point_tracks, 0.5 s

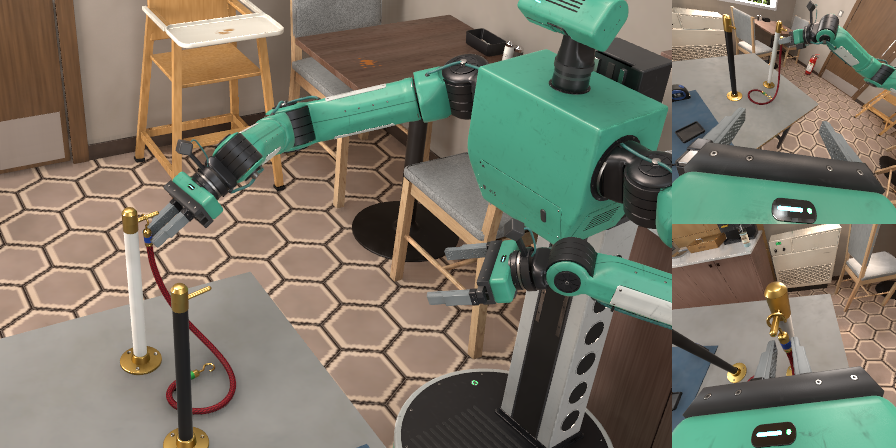R -326 21 1630, -70 69 -19, -62 -45 65, 22. L 179 84 1500, -89 9 46, 33 -56 76, 110. Camera 1209, 6 -84 -55
0: (202.0, 189.1, 1.653)
1: (158.8, 239.8, 1.616)
2: (147.6, 229.2, 1.643)
10: (514.4, 269.2, 1.445)
11: (452.7, 251.0, 1.549)
12: (433.6, 298.9, 1.451)

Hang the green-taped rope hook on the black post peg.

0: (202.2, 189.2, 1.653)
1: (163.1, 243.6, 1.607)
2: (143.9, 225.7, 1.652)
10: (514.3, 269.2, 1.445)
11: (452.6, 251.1, 1.549)
12: (433.6, 298.9, 1.451)
